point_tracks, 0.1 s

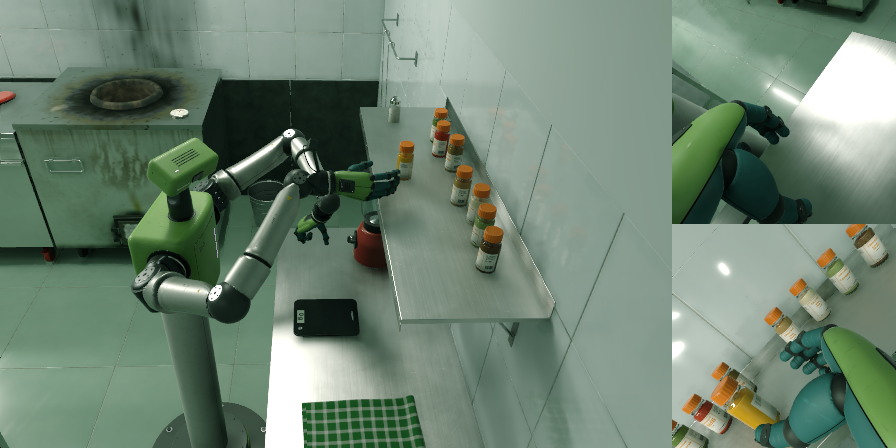R 118 -139 1392, 68 -34 65, 73 36 -58, 73, tips 15 3 125, 21 91 126, 4 90 126, -13 90 121, -28 92 108. L -73 57 1888, 19 76 62, 90 11 -42, 70, tips 15 -4 124, 23 -89 125, 6 -89 125, -10 -40 66, -22 -39 59. Camera 2262, 3 -81 -59
0: (350.0, 182.3, 1.315)
1: (367.2, 163.1, 1.419)
2: (395.5, 174.2, 1.366)
3: (0.015, 0.003, 0.125)
4: (0.021, 0.091, 0.126)
5: (0.004, 0.090, 0.126)
6: (-0.013, 0.090, 0.121)
7: (-0.028, 0.092, 0.108)
10: (306.1, 212.7, 1.813)
11: (325.6, 240.9, 1.869)
12: (302.6, 237.7, 1.907)
13: (0.015, -0.004, 0.124)
14: (0.023, -0.089, 0.125)
15: (0.006, -0.089, 0.125)
16: (-0.010, -0.040, 0.066)
17: (-0.022, -0.039, 0.059)

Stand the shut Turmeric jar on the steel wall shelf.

0: (344.1, 184.1, 1.298)
1: (361.8, 164.7, 1.403)
2: (390.3, 175.9, 1.350)
3: (0.016, 0.003, 0.125)
5: (0.004, 0.091, 0.126)
6: (-0.013, 0.091, 0.121)
7: (-0.028, 0.092, 0.109)
13: (0.015, -0.005, 0.124)
14: (0.023, -0.090, 0.125)
15: (0.006, -0.090, 0.125)
16: (-0.010, -0.040, 0.065)
17: (-0.021, -0.039, 0.060)
